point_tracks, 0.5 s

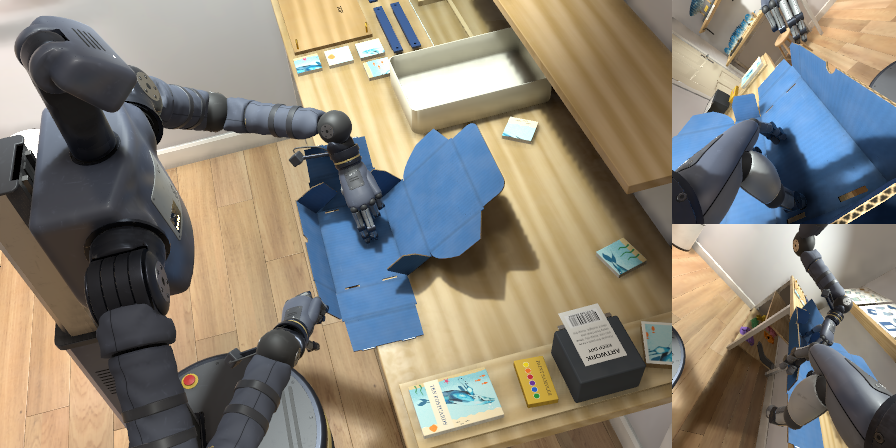R -46 205 1449, 39 40 83, -12 -87 48, 56, tips 15 12 125, 23 84 126, 6 82 125, -10 41 66, -21 39 59. L 63 -7 1642, 28 61 74, -25 -70 67, 85, tips 15 4 124, 24 -97 125, 6 -97 125, -10 -40 66, -21 -38 59. Base. Camera 2030, -13 -65 -75
0: (284.4, 308.5, 1.350)
1: (313.8, 345.8, 1.430)
2: (309.8, 309.4, 1.467)
3: (0.015, 0.012, 0.125)
4: (0.023, 0.084, 0.126)
5: (0.006, 0.082, 0.125)
6: (-0.010, 0.041, 0.066)
7: (-0.021, 0.039, 0.059)
10: (349.1, 184.6, 1.553)
11: (356.9, 203.6, 1.677)
12: (369.8, 236.5, 1.606)
13: (0.015, 0.004, 0.124)
14: (0.024, -0.097, 0.125)
15: (0.006, -0.097, 0.125)
16: (-0.010, -0.040, 0.066)
17: (-0.021, -0.038, 0.059)
base: (0.000, 0.000, 0.000)

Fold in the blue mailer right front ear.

0: (302.4, 305.2, 1.357)
1: (330.2, 347.3, 1.430)
2: (325.8, 310.3, 1.474)
3: (0.015, 0.009, 0.125)
5: (0.006, 0.084, 0.125)
6: (-0.010, 0.040, 0.066)
7: (-0.021, 0.039, 0.060)
10: (349.9, 189.3, 1.563)
11: (357.1, 208.0, 1.687)
12: (369.6, 240.3, 1.619)
13: (0.017, -0.001, 0.125)
14: (0.026, -0.099, 0.125)
